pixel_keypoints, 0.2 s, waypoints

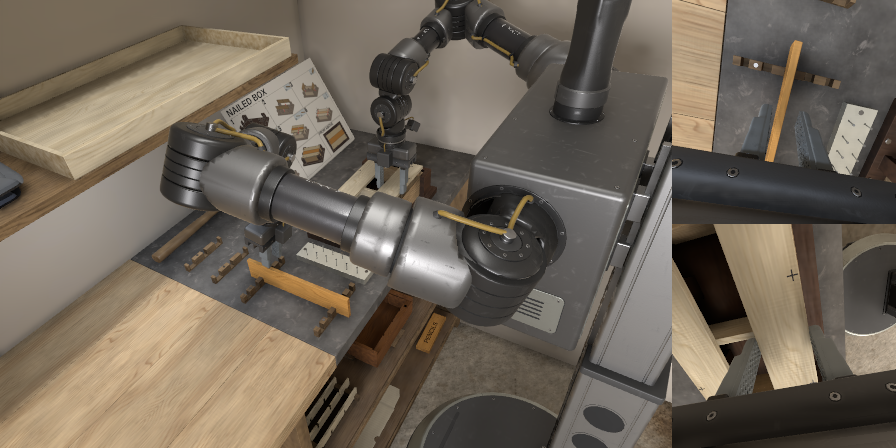R 140 -97 1201, 7 80 60, 85 27 -46, 52. L -141 72 1046, -6 72 69, 53 -57 64, 26. Base. Camera 1589, -9 -78 -62

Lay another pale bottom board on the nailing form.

R554381505543440503565449506 L433488500 B500500500
